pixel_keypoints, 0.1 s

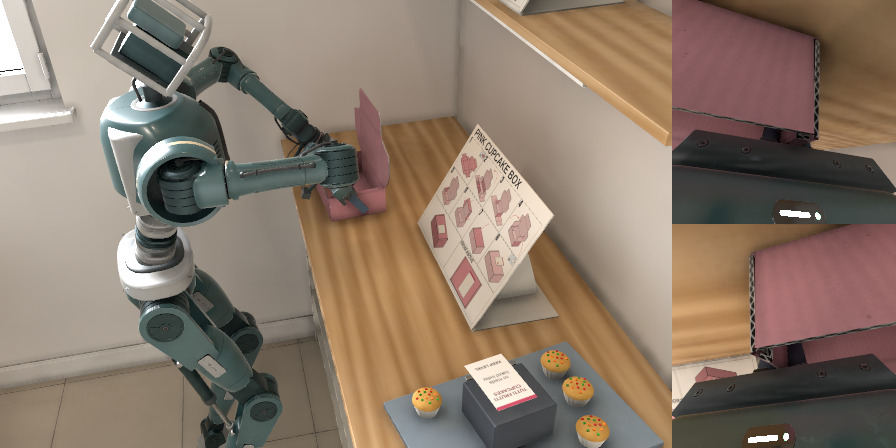R 70 -47 1800, 62 57 55, -25 -52 82, 10. L 13 -161 1986, 61 57 55, -25 -52 82, 9. Base. Camera 984, -7 -83 -55

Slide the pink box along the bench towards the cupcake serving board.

R498443508527487510524480506 L478381502503417500505421504 B500500500
